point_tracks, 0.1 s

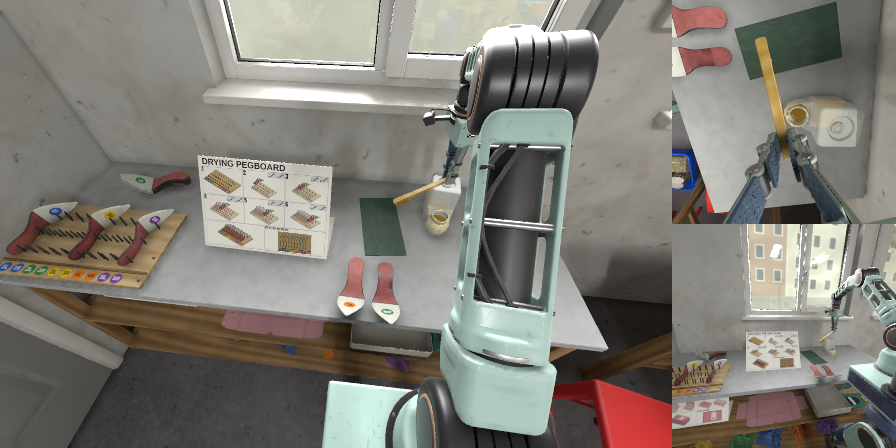R 317 -136 767, 9 65 75, -4 -75 66, 13. Base. Head 6 49. Camera 761, 0 -66 -75
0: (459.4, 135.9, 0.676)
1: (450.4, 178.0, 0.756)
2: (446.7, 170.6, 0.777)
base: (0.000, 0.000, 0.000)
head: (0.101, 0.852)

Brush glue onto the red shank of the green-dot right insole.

0: (459.6, 136.0, 0.677)
1: (450.3, 177.7, 0.757)
2: (447.0, 171.1, 0.776)
base: (-0.001, -0.028, 0.000)
head: (0.098, 0.850)
